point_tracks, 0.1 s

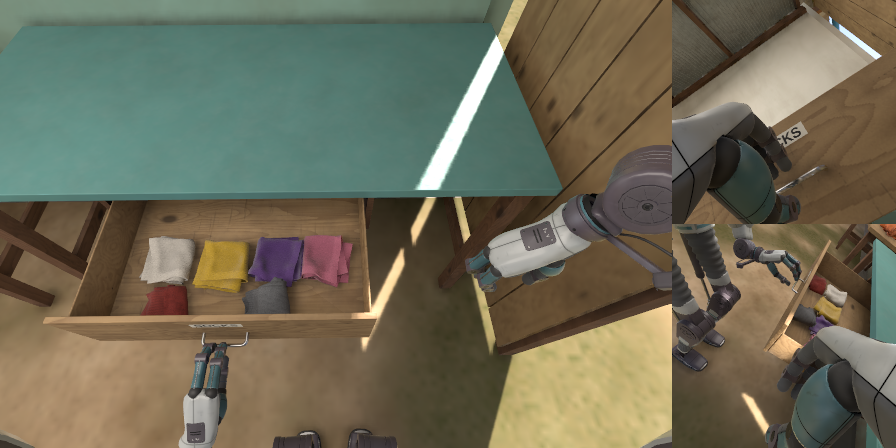R 306 97 582, 25 48 84, -97 12 22, 43, tips 21 26 153, 30 90 154, 6 90 154. L -256 295 731, 0 -63 77, 0 77 63, 32, tips 21 -32 153, 29 -84 155, 6 -84 154. Base. Head 0 60. Camera 1440, 0 -50 -87
0: (524.5, 250.4, 0.481)
1: (528.3, 276.5, 0.575)
2: (489.4, 279.4, 0.589)
3: (0.021, 0.026, 0.153)
4: (0.030, 0.090, 0.154)
5: (0.006, 0.090, 0.154)
10: (203.0, 414.9, 0.639)
11: (222.2, 362.2, 0.748)
12: (217.1, 350.1, 0.715)
13: (0.021, -0.032, 0.153)
14: (0.029, -0.084, 0.155)
15: (0.006, -0.084, 0.154)
base: (0.000, 0.000, 0.000)
head: (0.001, 1.052)

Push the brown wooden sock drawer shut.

0: (524.5, 250.4, 0.481)
1: (528.1, 276.5, 0.575)
2: (489.5, 279.3, 0.589)
4: (0.030, 0.089, 0.154)
10: (205.1, 407.9, 0.646)
11: (223.9, 356.8, 0.756)
12: (218.9, 344.6, 0.723)
14: (0.029, -0.085, 0.154)
head: (0.001, 1.055)
